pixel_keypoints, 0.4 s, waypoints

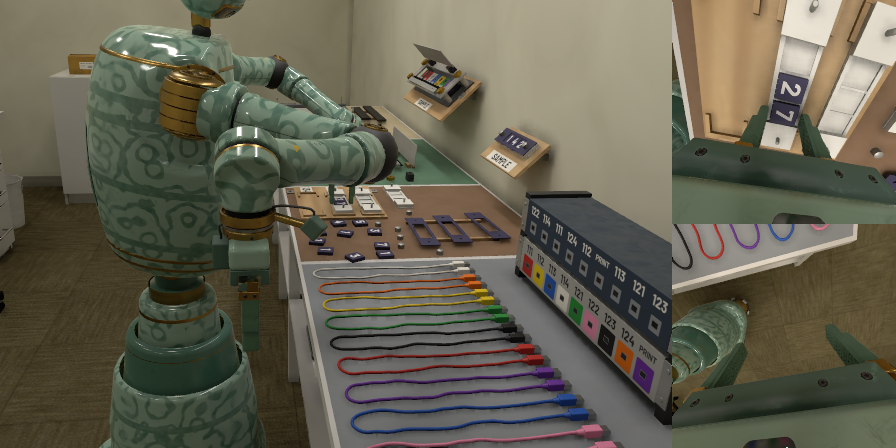R -114 124 811, -3 94 34, 15 34 -93, 110. L 15 -70 1710, -4 94 35, 99 -1 15, 43. Base. Camera 557, 3 -94 -34

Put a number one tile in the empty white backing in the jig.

R412512500 L504391460515456461489457460 B500499500
